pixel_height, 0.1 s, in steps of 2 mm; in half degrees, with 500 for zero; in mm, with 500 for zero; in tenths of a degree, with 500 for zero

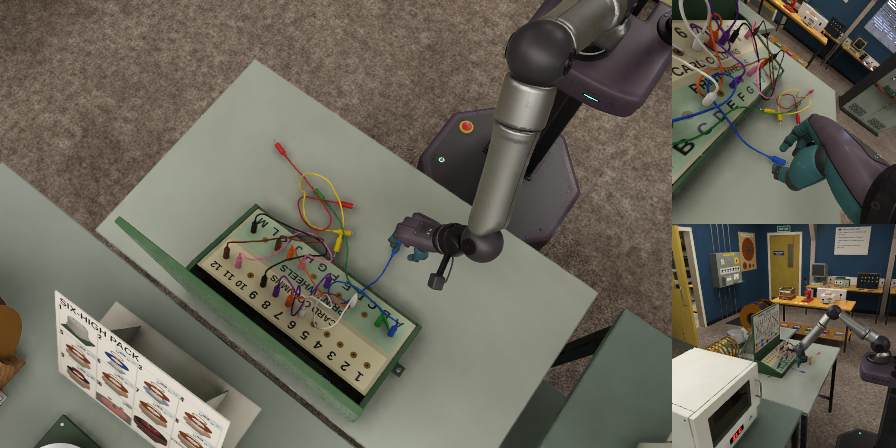R 138 1291 375, -10 99 -7, -82 -4 57, 10, tips 15 29 124, 15 65 125, 7 44 74, -10 40 66, -21 39 60. Base. Camera 2192, -1 95 32, 100 1 0

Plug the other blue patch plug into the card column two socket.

R396244431507487490500t500500500i500501500m500500499r500500500l500500500 B500500500
